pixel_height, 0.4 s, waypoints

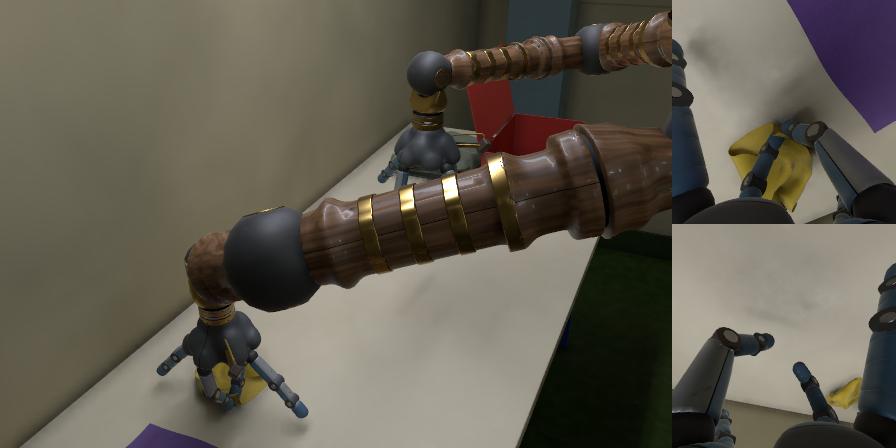R 158 641 1245, 0 100 0, -84 0 -55, 45, tips 0 -32 179, 146 0 158, 0 32 178, -146 0 157. L -226 850 936, 0 100 0, -41 0 -91, 1, tips 0 9 180, 146 0 158, 0 -11 181, -146 0 158. Base. Camera 870, -2 47 88, 100 4 0

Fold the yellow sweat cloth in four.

R424208228t500500500i500500500m500500500r500500500 L229396020500500500499t500478488i493500506m499533483r507500506 B500500500
